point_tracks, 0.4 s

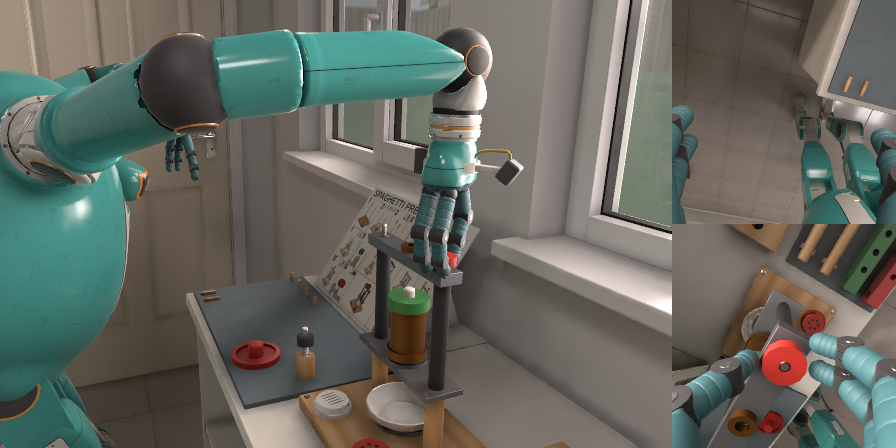R 135 41 685, -2 96 26, -57 21 -80, 37, tips 0 -27 145, 12 27 147, -12 26 147. L -376 -134 1358, -1 97 26, 57 22 -79, 126, tips 0 75 145, 12 -74 147, -12 -74 147. Base. Camera 521, 1 -96 -27
0: (450.7, 160.4, 0.654)
1: (452.5, 250.7, 0.708)
2: (433.8, 262.3, 0.662)
3: (0.000, -0.027, 0.145)
4: (0.012, 0.027, 0.147)
5: (-0.012, 0.026, 0.147)
10: (179.2, 119.3, 1.326)
11: (193.5, 173.0, 1.300)
12: (172.6, 164.7, 1.416)
13: (0.000, 0.075, 0.145)
14: (0.012, -0.074, 0.147)
15: (-0.012, -0.074, 0.147)
base: (0.000, 0.000, 0.000)

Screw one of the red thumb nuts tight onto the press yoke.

0: (449.3, 159.6, 0.653)
1: (431.9, 248.7, 0.711)
2: (454.1, 263.1, 0.658)
10: (179.1, 119.4, 1.326)
11: (193.4, 173.1, 1.300)
12: (172.5, 164.8, 1.416)
